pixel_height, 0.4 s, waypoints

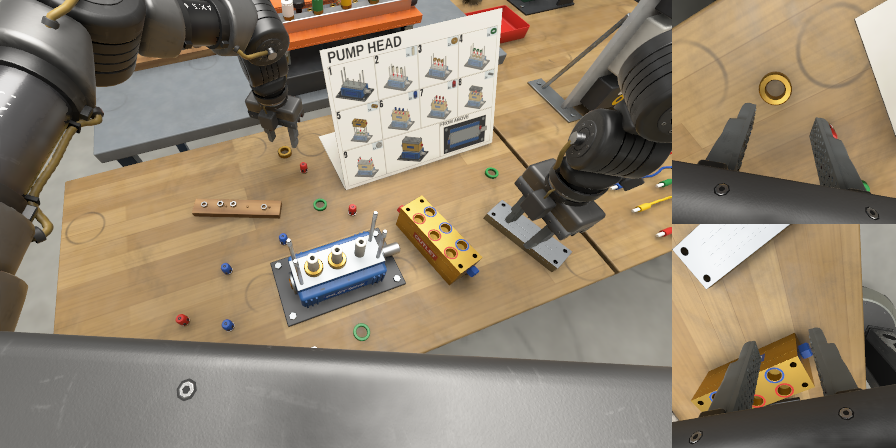R 328 482 266, 0 100 0, 34 0 -94, 44. L -127 552 552, 3 100 8, 94 0 -34, 49. Base. Head 3 60. Camera 623, 0 87 50, 100 0 0

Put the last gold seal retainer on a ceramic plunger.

R522228141 L283149014500510500500 B500500500
